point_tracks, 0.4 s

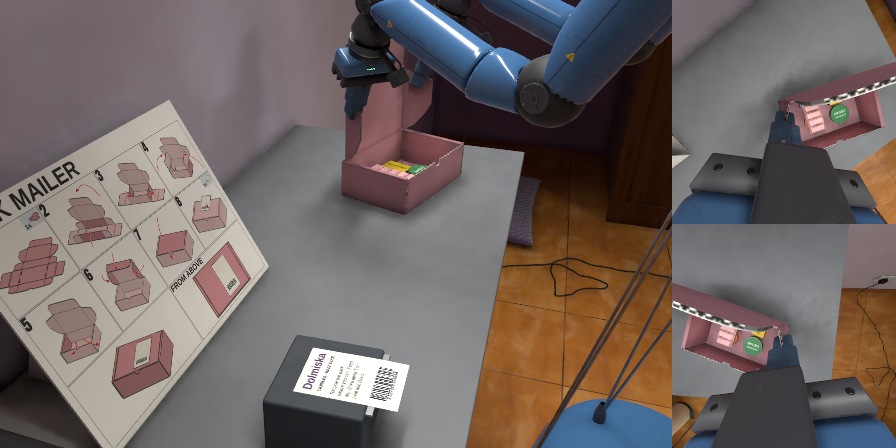R 168 -298 1381, -37 80 47, 9 -47 88, 2. L 32 -208 1213, -16 66 74, 91 -20 37, 2. Base. Camera 575, 1 -88 -47
0: (442.0, 25.1, 1.324)
1: (416.2, 81.0, 1.371)
2: (416.1, 78.0, 1.391)
10: (365.4, 53.0, 1.124)
11: (357.9, 107.8, 1.217)
12: (347.1, 109.4, 1.209)
base: (0.000, 0.000, 0.000)

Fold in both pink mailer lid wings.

0: (441.0, 29.4, 1.306)
1: (414.0, 83.6, 1.366)
2: (416.9, 81.1, 1.382)
10: (375.9, 52.5, 1.136)
11: (360.8, 107.8, 1.224)
12: (352.5, 110.2, 1.212)
